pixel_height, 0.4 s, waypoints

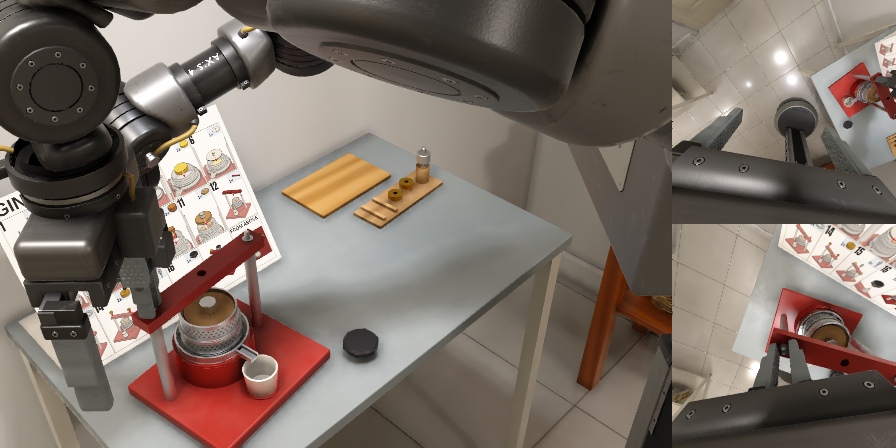R -264 695 740, 0 100 0, 12 0 99, 15. L -168 391 391, 0 100 0, 1 0 100, 110. Base. Camera 909, -2 61 79, 100 2 0

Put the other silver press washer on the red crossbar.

R148303211500500500515 L115327518
